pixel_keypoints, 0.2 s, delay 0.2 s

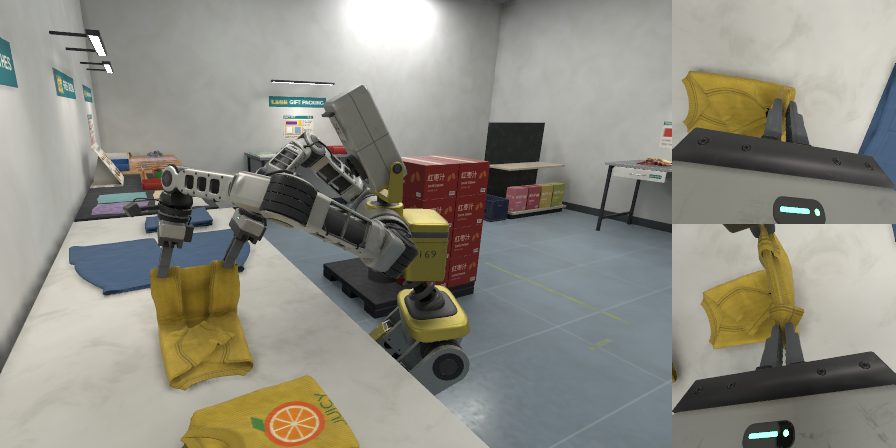R -256 90 931, -45 89 5, -41 -25 87, 6. L -385 104 875, -25 95 16, -41 -25 87, 7. Base. Camera 1295, 1 -96 -27

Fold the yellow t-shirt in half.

R413485517392553522391549515 L337488524327560521327565528 B500500530
